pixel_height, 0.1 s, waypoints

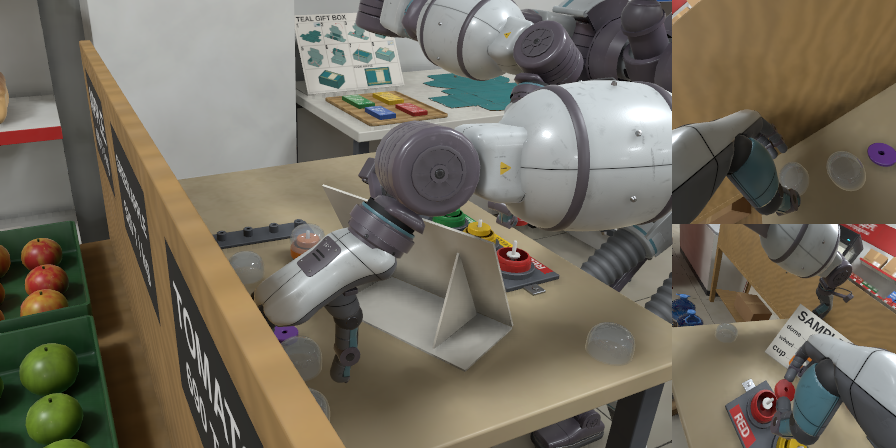R 267 387 842, -2 100 -3, -58 -3 -82, 16, tips 25 33 133, 26 82 136, 9 56 78. L -29 419 517, 0 100 0, 91 0 42, 66, tips 21 -15 153, 30 -101 155, 6 -101 154. Base. Camera 477, 1 43 90, 100 -1 0

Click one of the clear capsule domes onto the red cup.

R513223085499501501485t501512495i502486494m500500500 L302380053500500499501t500500500i500500500m500500500 B500500500
